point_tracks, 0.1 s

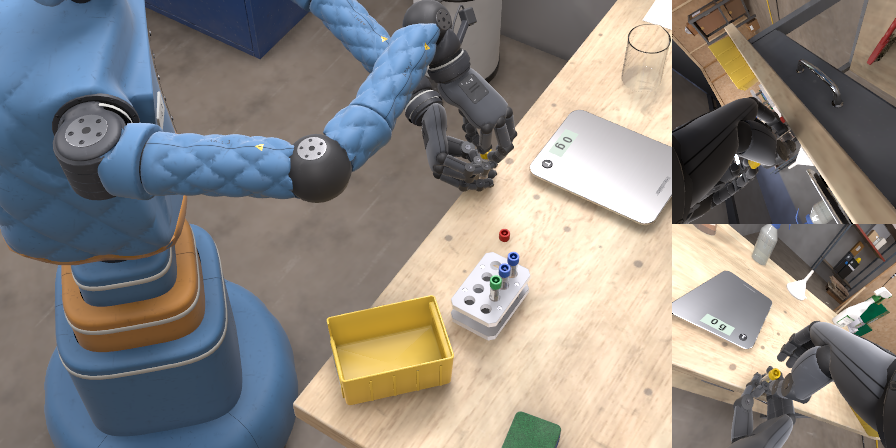R 234 -130 1756, 7 62 78, 71 52 -48, 31, tips 17 23 124, 26 71 125, 6 71 125, -13 40 67. L 248 -84 1816, 93 36 -10, 36 -81 45, 0, tips 25 -45 121, 25 -61 124, 6 -32 84, -13 -49 118. Camera 1409, -7 -62 -78
0: (486.8, 85.6, 1.662)
1: (471.8, 132.5, 1.768)
2: (497.1, 148.3, 1.744)
3: (0.017, 0.023, 0.124)
4: (0.026, 0.071, 0.125)
5: (0.006, 0.071, 0.125)
6: (-0.013, 0.040, 0.067)
10: (418.6, 144.9, 1.827)
11: (489.7, 166.2, 1.820)
12: (486.0, 176.0, 1.811)
13: (0.025, -0.045, 0.121)
14: (0.025, -0.061, 0.124)
15: (0.006, -0.032, 0.084)
16: (-0.013, -0.049, 0.118)

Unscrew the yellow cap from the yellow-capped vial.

0: (487.0, 85.6, 1.662)
1: (471.9, 132.5, 1.769)
2: (497.2, 148.4, 1.744)
10: (418.0, 146.6, 1.828)
11: (489.5, 166.6, 1.820)
12: (485.7, 176.8, 1.811)
13: (0.026, -0.061, 0.113)
14: (0.024, -0.049, 0.119)
15: (0.006, -0.038, 0.094)
16: (-0.012, -0.039, 0.112)
